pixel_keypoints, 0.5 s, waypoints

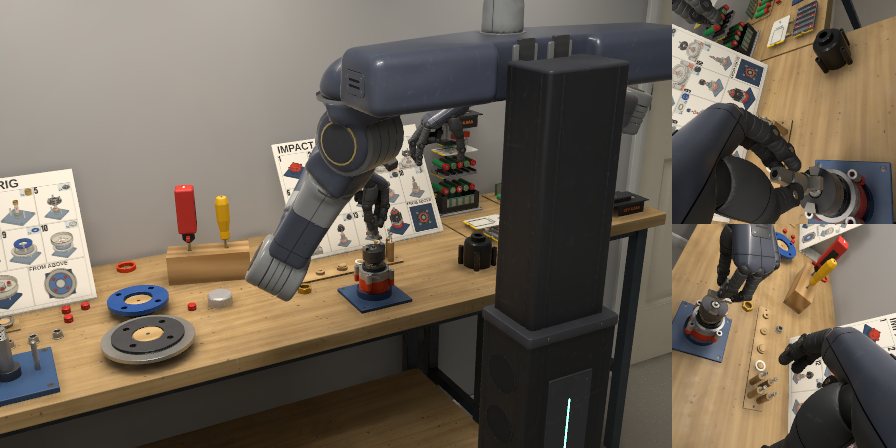R 233 -150 1694, 4 94 35, -99 8 -11, 82, tips 15 -2 124, 24 95 126, 6 95 125, -10 40 66, -22 39 59. L 81 -3 1598, 3 93 36, -53 32 -78, 9, tips 16 -34 124, 24 -57 125, 6 -59 126, -10 -43 56, -22 -42 51. Base. Camera 743, -2 -93 -36

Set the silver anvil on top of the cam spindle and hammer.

R602321500625398500578402500t500500500i500500500m500500500r500500499l500500500 L535425504533508505539504500t500488496i499505498m500508496r499500500l501501500 B500500500
